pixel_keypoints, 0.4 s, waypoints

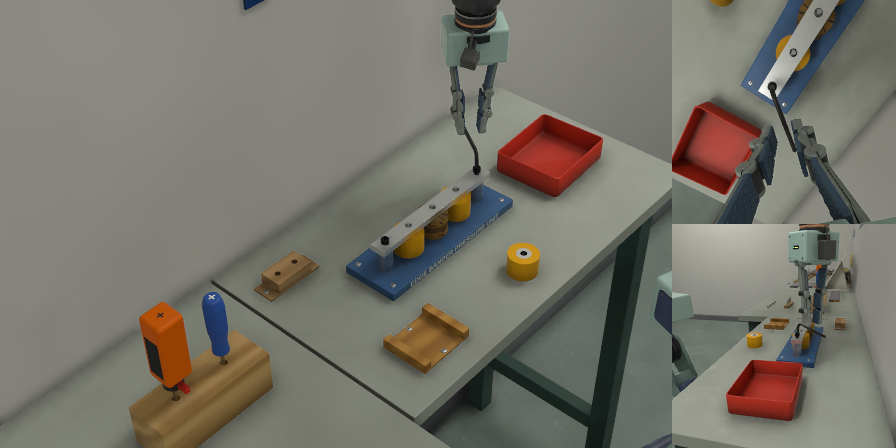R 219 -169 1820, 4 76 65, -100 9 -4, 22. Base. Camera 1199, -4 -76 -65

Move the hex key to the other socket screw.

R634269510643359511618365509 B500500500
